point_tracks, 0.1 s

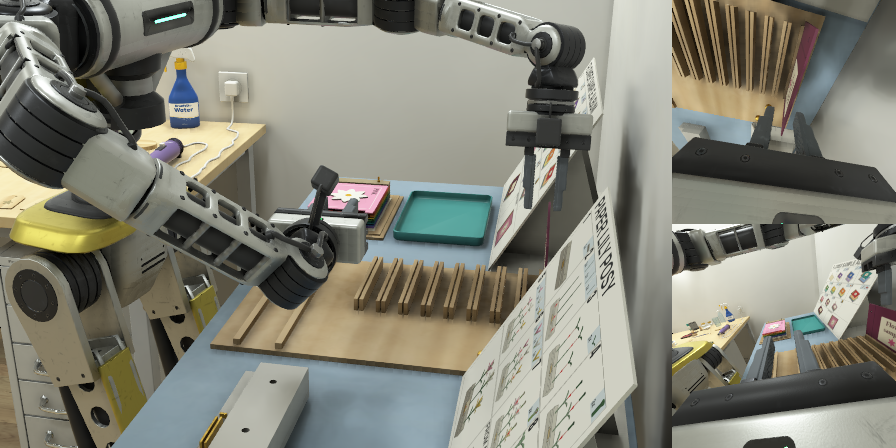R 2 -21 1153, 23 -35 91, 97 7 -22, 28. L 284 -31 1237, -5 99 12, 97 8 -22, 28. Base. Camera 585, -1 -93 -36
0: (312.2, 241.5, 1.044)
1: (317.9, 205.3, 1.158)
2: (354.8, 207.8, 1.147)
10: (549.3, 112.1, 1.222)
11: (560.1, 201.4, 1.231)
12: (524.3, 198.8, 1.242)
base: (0.000, 0.000, 0.000)

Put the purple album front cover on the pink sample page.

0: (312.2, 241.5, 1.044)
1: (317.9, 205.2, 1.158)
2: (354.7, 207.8, 1.147)
10: (554.4, 113.1, 1.221)
11: (566.0, 202.3, 1.230)
12: (530.1, 200.1, 1.240)
